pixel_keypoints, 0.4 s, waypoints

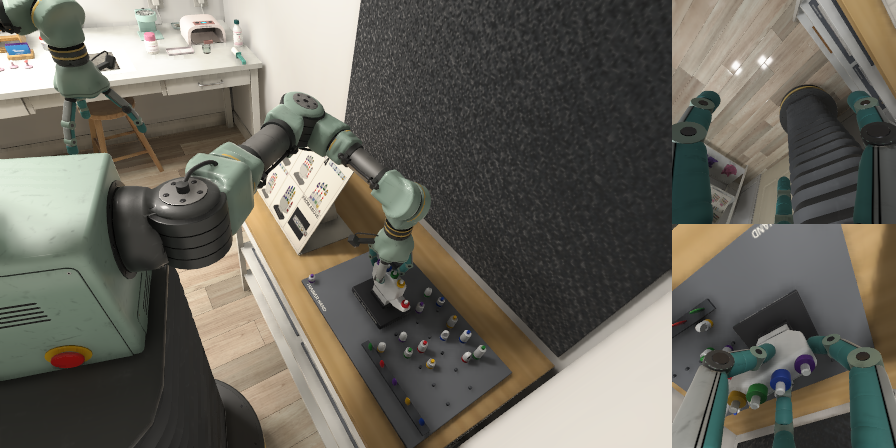R 119 120 886, -8 70 71, 47 -60 65, 35, tips 0 -19 145, 31 18 145, -18 10 145. L -519 -209 802, -10 69 71, 96 -12 26, 142, tips 0 82 147, 71 -41 147, -71 -41 147. Base. Camera 820, 11 -69 -71

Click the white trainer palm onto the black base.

R557524500544581507550564495t499532480i460477476m537479468 L244278500305354500223360500 B500500500
